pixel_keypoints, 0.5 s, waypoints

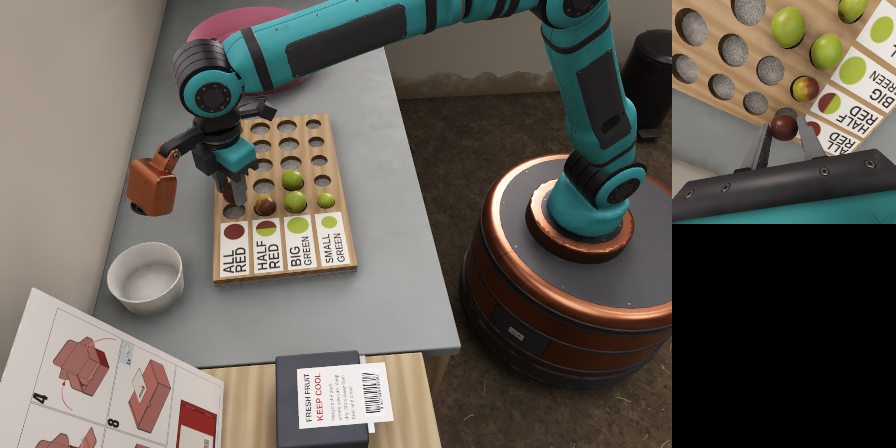R -177 -56 900, 0 64 77, 75 51 -42, 36. Camera 721, 0 -64 -77

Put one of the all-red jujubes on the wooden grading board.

R387396526388462521407483524
